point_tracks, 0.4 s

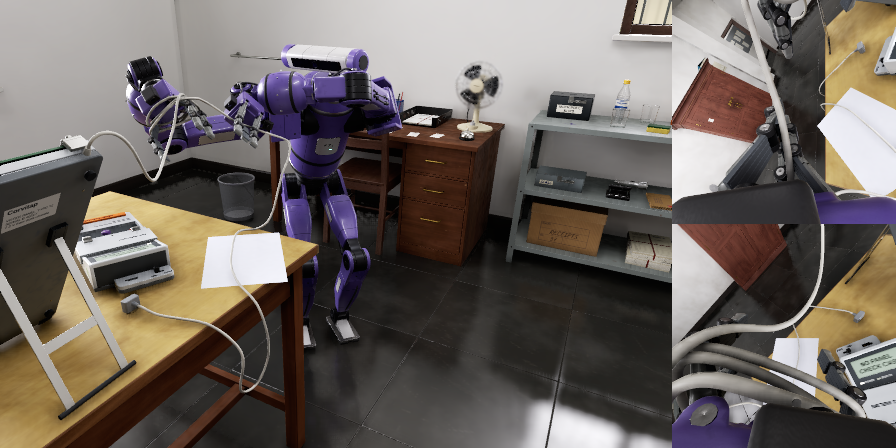R -364 -192 1167, 51 80 -33, -82 56 9, 107. L -239 -230 1283, 16 62 -76, -73 60 33, 0. Camera 1376, 1 -92 -40
0: (163.6, 107.1, 1.206)
1: (204.4, 127.7, 1.161)
2: (162.5, 158.2, 1.172)
10: (243.6, 115.0, 1.374)
11: (241.9, 138.1, 1.286)
12: (247.0, 133.2, 1.279)

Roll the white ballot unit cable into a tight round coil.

0: (179.0, 88.5, 1.180)
1: (222.9, 93.5, 1.122)
2: (186.7, 135.2, 1.131)
10: (245.5, 118.6, 1.382)
11: (243.1, 143.3, 1.296)
12: (249.4, 139.8, 1.292)
